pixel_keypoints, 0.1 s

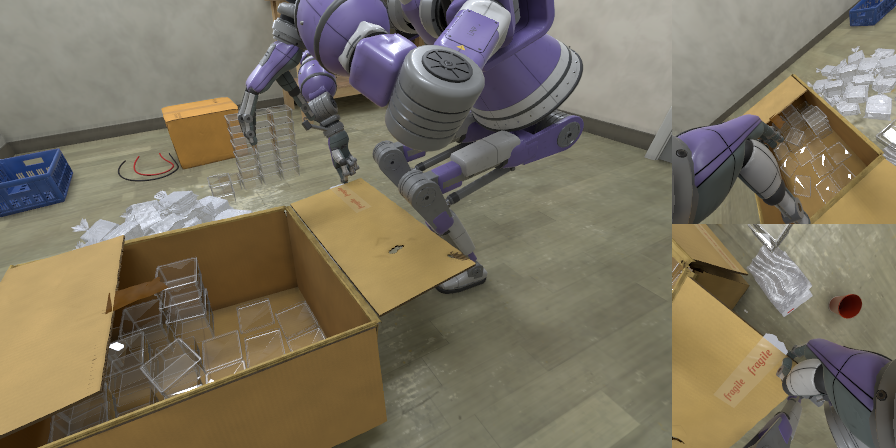R 58 -145 962, 58 69 -43, -3 55 84, 0, tips 33 78 95, 29 112 121, 5 40 64, -10 38 59. L -103 -188 617, 21 76 61, 92 -37 14, 96, tips 15 12 123, 22 -106 124, 4 -106 125, -13 -107 122. Camera 841, -5 -81 -58

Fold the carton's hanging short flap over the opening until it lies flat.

R491366462514398457514405458t500500499i499498500m500500500r500501500 L422249500t500500500i500500500m500500500r500500500
